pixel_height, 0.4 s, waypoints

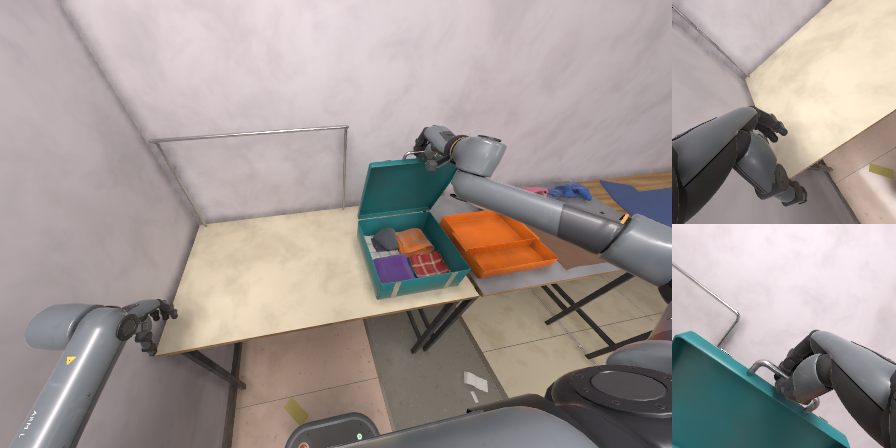R 250 327 623, -11 81 57, -15 -58 80, 0, tips 17 42 122, 24 51 123, 6 49 123, -13 50 121. L -451 605 211, 4 98 -20, 18 -20 -96, 80, tips 17 2 123, 28 -94 125, 6 -95 124, -17 -94 121. Base. Head -10 45. Camera 755, 0 71 71, 100 0 0

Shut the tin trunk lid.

R425167414495500499500t502517493i499493498m500497498r500497499 L160331151500500500499t500500500i500500500m500501500r500500500 B500500500
